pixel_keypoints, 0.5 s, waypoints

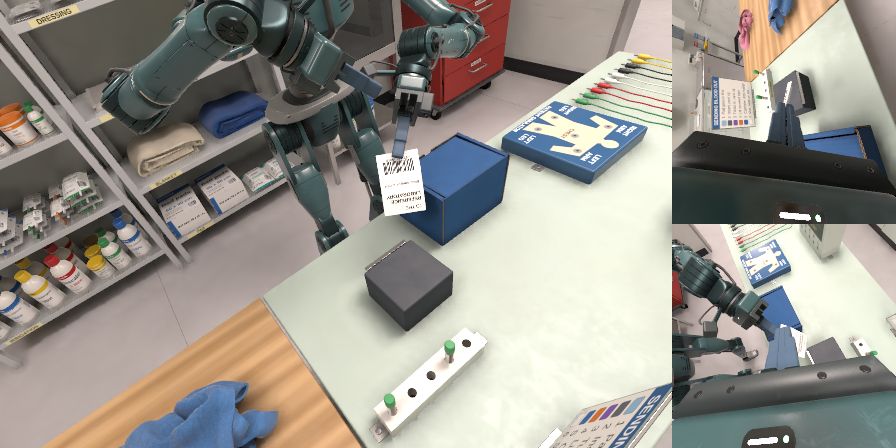R 51 -199 521, 79 21 58, 36 61 -71, 0. L 114 -132 655, -19 98 -8, 10 10 99, 0. Base. Camera 1414, -20 -69 -70

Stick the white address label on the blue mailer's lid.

R465235500530291503538300497 L635246431597341483594335487 B500500500
